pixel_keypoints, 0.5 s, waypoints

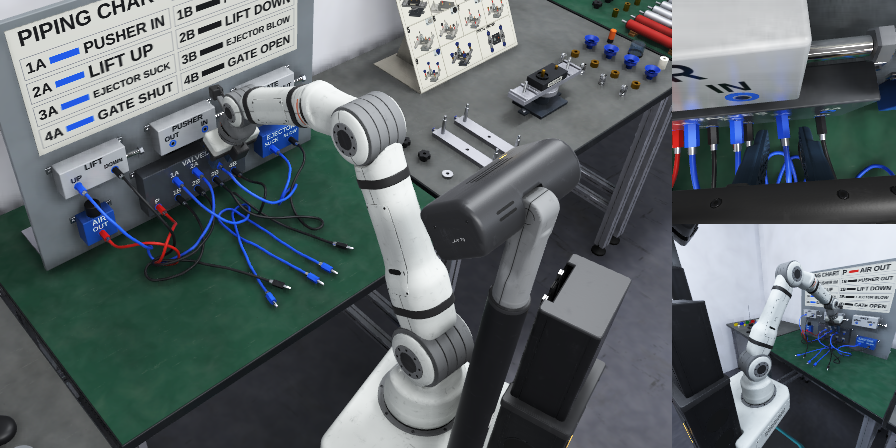R -251 -142 1698, -34 39 86, 76 -43 49, 28. Base. Camera 1222, 4 -72 -69

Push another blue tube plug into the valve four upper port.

R410383463399418476422416467 B500500500
